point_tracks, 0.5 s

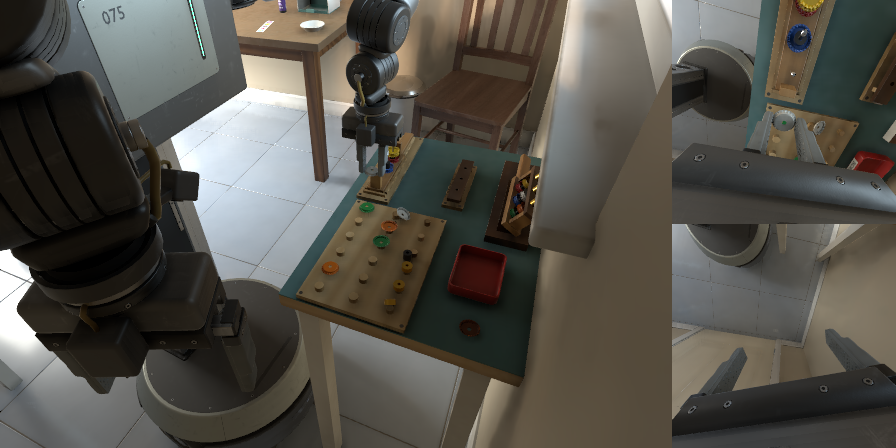R -133 123 347, 5 75 66, 100 -3 -4, 110. L 75 -118 885, 5 75 66, 91 23 -34, 31. Camera 588, -5 -75 -66
0: (115.0, 276.9, 0.268)
1: (95.8, 374.8, 0.350)
2: (251.6, 372.3, 0.345)
10: (371.3, 113.8, 0.806)
11: (382.8, 169.0, 0.876)
12: (359.6, 164.4, 0.894)

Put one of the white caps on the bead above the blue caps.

0: (115.2, 276.5, 0.268)
1: (95.9, 374.5, 0.350)
2: (251.5, 372.1, 0.345)
10: (387.2, 92.4, 0.872)
11: (390.0, 144.1, 0.948)
12: (381.4, 142.5, 0.955)
